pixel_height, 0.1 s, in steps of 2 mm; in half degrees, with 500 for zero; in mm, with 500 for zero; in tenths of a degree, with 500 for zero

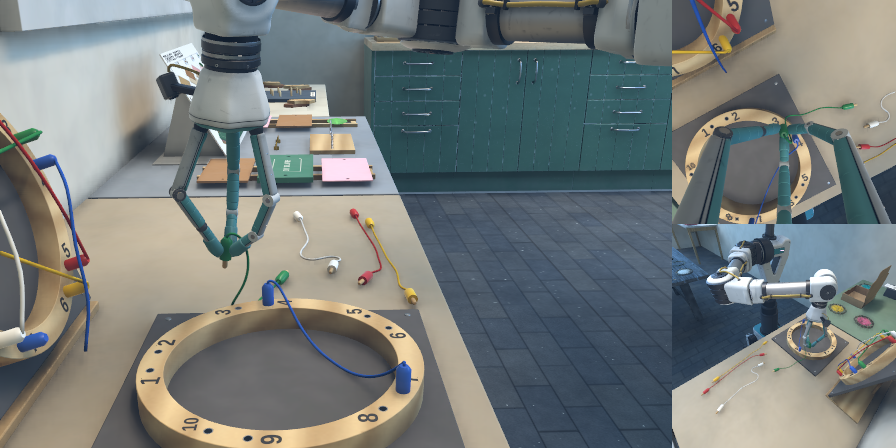R -124 266 706, -9 99 9, 83 2 56, 8, tips 0 -12 198, 9 7 198, -7 5 198. Base. Camera 1145, 0 32 95, 100 0 0

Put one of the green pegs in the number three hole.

R234265427497505486492t500509497i489492496m510494496 B500500500
